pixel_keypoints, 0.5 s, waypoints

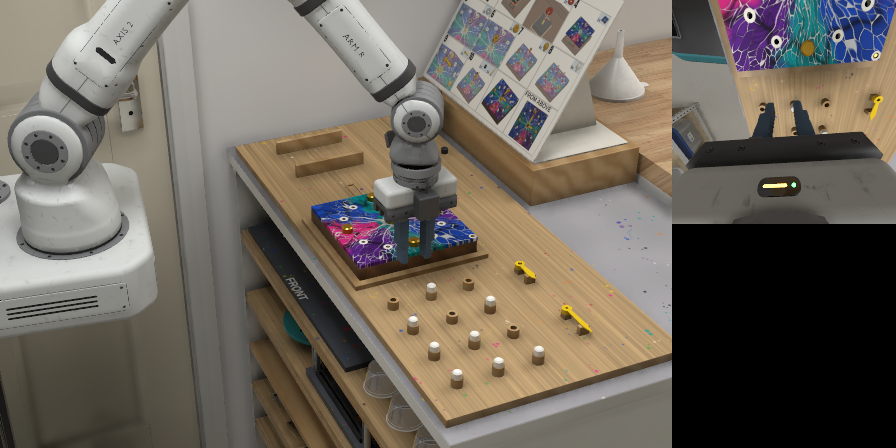R 114 40 1638, 1 86 51, 92 -21 33, 26. Base. Camera 952, -2 -86 -51

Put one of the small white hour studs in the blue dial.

R577512456561627457590616457 B500500500
